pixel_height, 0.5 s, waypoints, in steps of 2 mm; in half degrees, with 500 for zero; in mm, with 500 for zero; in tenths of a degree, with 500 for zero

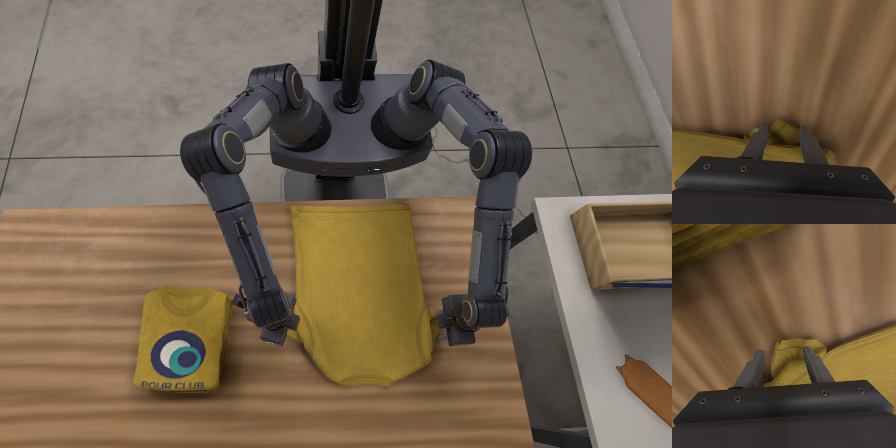R -62 1056 147, 9 100 -2, 25 0 97, 55. L 334 1057 149, -9 100 0, 6 0 -100, 43. Base. Camera 1892, 6 93 37, 100 -6 0

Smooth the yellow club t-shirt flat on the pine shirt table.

R285326407500499501500 L438327406500500500500 B500500500
